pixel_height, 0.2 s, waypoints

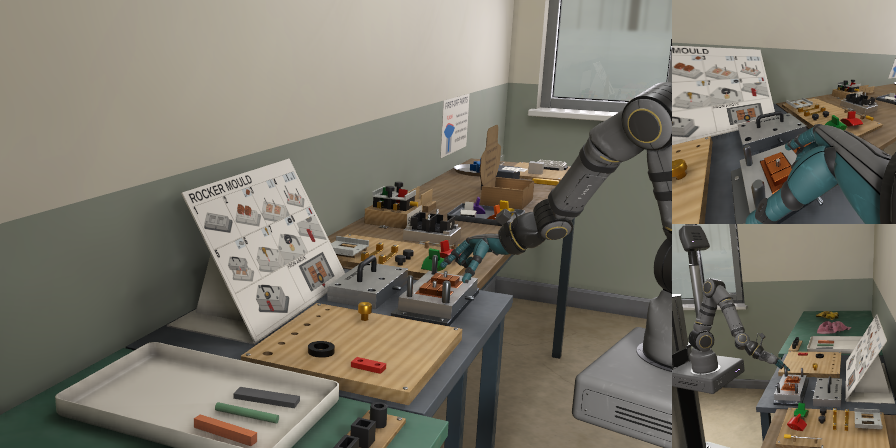R 245 480 1529, -67 71 -21, -31 -1 95, 60, tips 13 -11 103, 13 87 105, 5 37 62. Base. Camera 557, 1 25 97, 100 -2 0

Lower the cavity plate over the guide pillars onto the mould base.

R440257091517482488501t500500500i500502500m500500500 B500500500
